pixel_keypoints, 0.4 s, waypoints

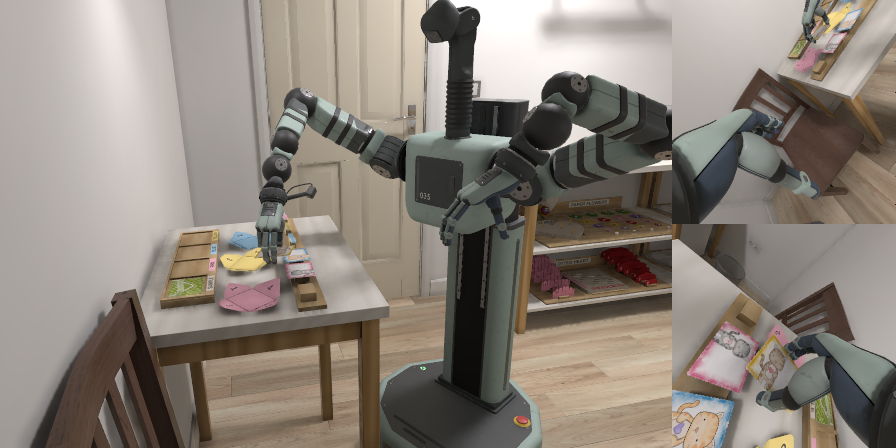R -139 68 1105, 2 95 30, -16 30 -94, 54, tips 13 6 104, 20 73 105, 5 72 105, -8 34 54. L 231 19 800, 4 95 32, 100 -5 3, 81, tips 13 10 103, 18 -89 104, 3 -89 105, -11 -90 102. Base. Camera 476, -3 -95 -31

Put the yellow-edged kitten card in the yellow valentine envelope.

R425462536425527530431541541t499501500i500498500m500501500r500500500 L642409499666514499607517499 B500500500
